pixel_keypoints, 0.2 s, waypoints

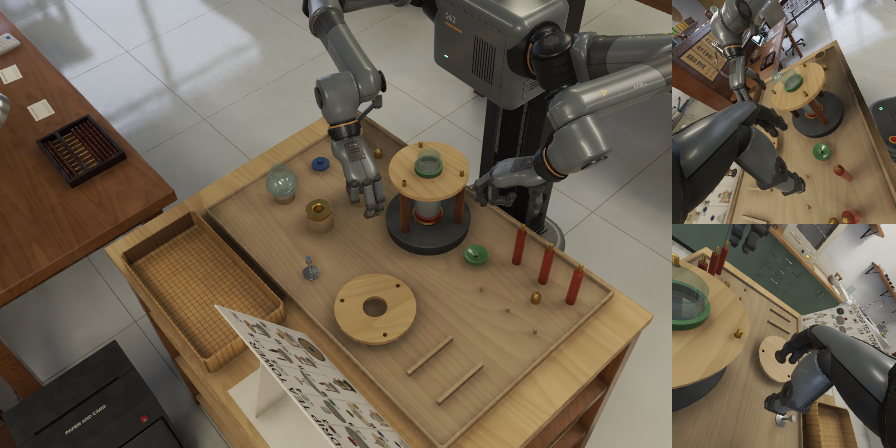R 58 -54 1349, 2 68 73, 38 67 -64, 64, tips 17 7 124, 27 87 125, 6 87 125, -13 41 66. L 328 -41 1249, 9 65 75, 91 26 -33, 76, tips 16 0 124, 28 -93 125, 6 -93 125, -13 -41 66. Base. Camera 1173, -9 -65 -75

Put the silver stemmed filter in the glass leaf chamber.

R511422512503466510514505513t500500500i500500500m500500500r500500500 L679397500t500500500i500500500m500500500r500500500 B500500500
